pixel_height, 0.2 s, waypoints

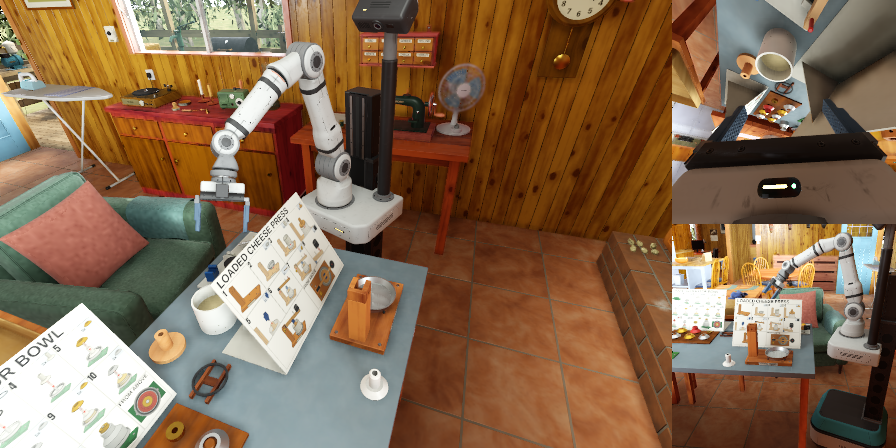R -329 529 750, -6 80 -59, 96 21 18, 110. Base. Camera 789, -2 58 82, 100 4 0

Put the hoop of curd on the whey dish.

R215244211498508491500
